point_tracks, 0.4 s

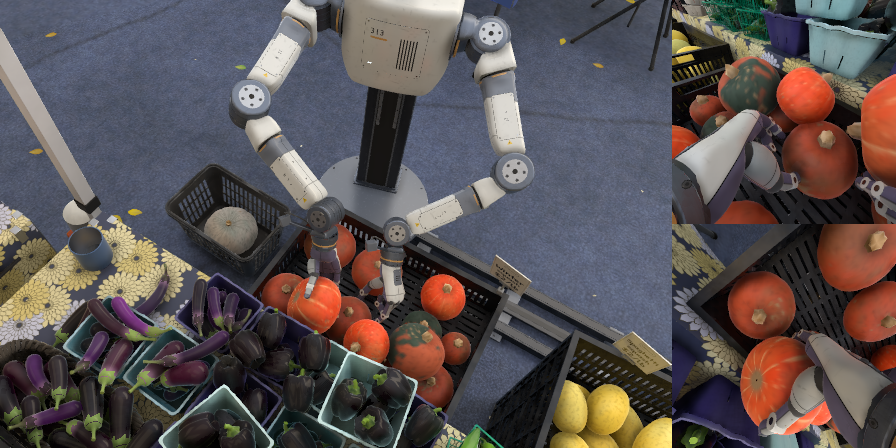R -59 184 1350, -18 97 -17, 13 20 97, 96, tips 15 -20 118, 21 121 113, 4 122 117, -12 118 115, -29 115 95. L 87 226 1431, -57 65 50, -51 -76 41, 38, tips 14 -10 124, 15 -83 125, 6 -44 74, -10 -40 66, -21 -39 59. Base. Camera 2006, 5 -54 -84
0: (320.1, 249.8, 1.371)
1: (307.1, 295.1, 1.294)
2: (315.4, 298.3, 1.406)
3: (0.015, -0.020, 0.118)
4: (0.021, 0.121, 0.113)
5: (0.004, 0.122, 0.117)
6: (-0.012, 0.118, 0.115)
7: (-0.029, 0.115, 0.095)
10: (396.5, 281.1, 1.371)
11: (362.2, 299.2, 1.442)
12: (373.9, 317.4, 1.419)
13: (0.014, -0.010, 0.124)
14: (0.015, -0.083, 0.125)
15: (0.006, -0.044, 0.074)
16: (-0.010, -0.040, 0.066)
17: (-0.021, -0.039, 0.059)
base: (0.000, 0.000, 0.000)

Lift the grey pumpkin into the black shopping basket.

0: (319.8, 249.3, 1.369)
1: (306.8, 295.9, 1.297)
2: (315.8, 296.9, 1.410)
3: (0.012, 0.004, 0.125)
4: (0.019, 0.106, 0.119)
5: (0.005, 0.098, 0.122)
6: (-0.011, 0.106, 0.119)
10: (395.2, 282.8, 1.367)
11: (362.4, 303.3, 1.435)
12: (371.2, 316.9, 1.417)
13: (0.017, -0.015, 0.124)
16: (-0.010, -0.040, 0.065)
17: (-0.021, -0.039, 0.060)
